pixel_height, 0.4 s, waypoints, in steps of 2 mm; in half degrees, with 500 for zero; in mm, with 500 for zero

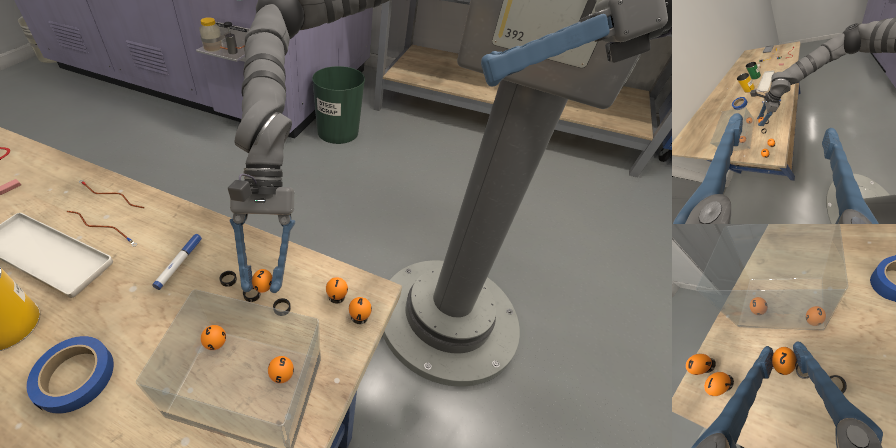R -122 559 407, -2 76 -65, -100 0 4, 30. L 207 226 503, -84 51 18, 38 33 86, 124. Camera 1425, 0 72 70, 100 -1 0

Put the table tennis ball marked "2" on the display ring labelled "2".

R257281431500500500496 L496065600
